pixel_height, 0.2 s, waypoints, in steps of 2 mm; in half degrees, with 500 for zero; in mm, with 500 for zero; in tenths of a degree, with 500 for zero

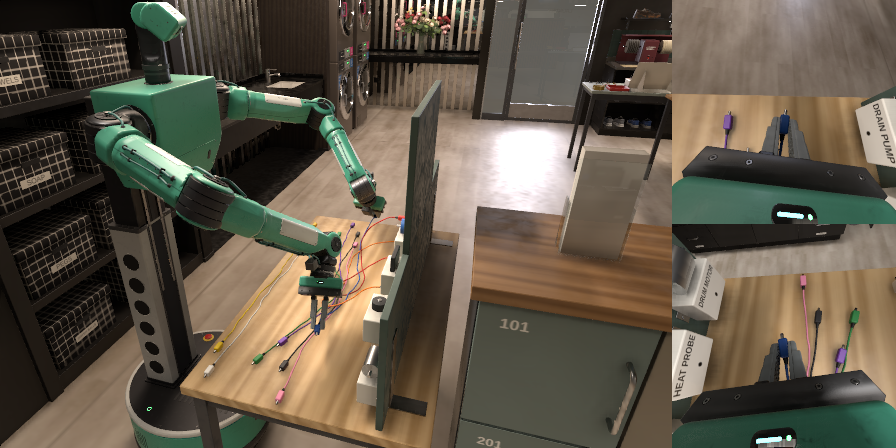R -53 745 914, -8 77 -64, -99 0 13, 13. L 149 746 1581, 30 76 58, 89 0 -45, 13. Base. Camera 1649, 0 45 89, 100 1 0

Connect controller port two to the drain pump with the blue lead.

R323310457500481500487 L376211457500519500487 B500500500
